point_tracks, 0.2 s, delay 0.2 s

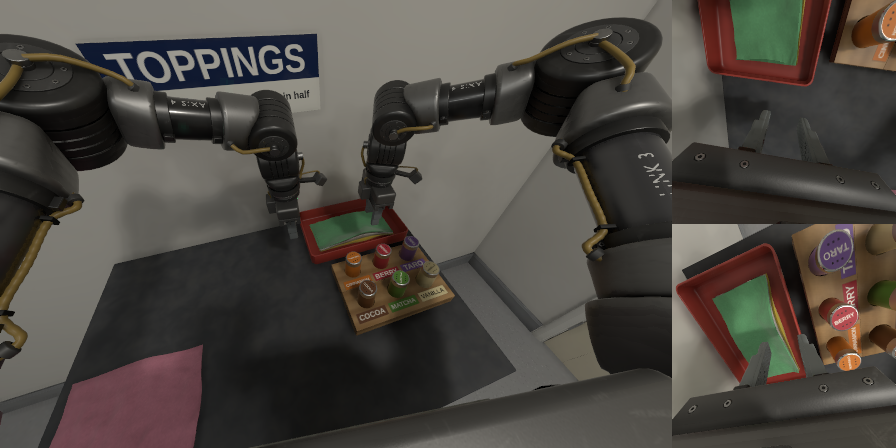R 101 -26 624, -2 65 76, 22 74 -63, 39. L -115 9 591, -2 65 76, 22 74 -63, 38. Base. Head -9 46. Camera 569, 0 -70 -72
0: (378.0, 179.1, 0.534)
1: (367.8, 206.3, 0.643)
2: (374.5, 221.4, 0.606)
10: (284.5, 192.1, 0.500)
11: (292.7, 235.1, 0.572)
12: (290.5, 218.3, 0.609)
base: (0.000, 0.000, 0.000)
head: (-0.151, 0.800)

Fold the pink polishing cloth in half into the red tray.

0: (363.0, 192.2, 0.492)
1: (356.5, 219.2, 0.602)
2: (360.2, 237.1, 0.561)
10: (260.5, 198.0, 0.479)
11: (270.6, 243.0, 0.549)
12: (273.1, 224.2, 0.589)
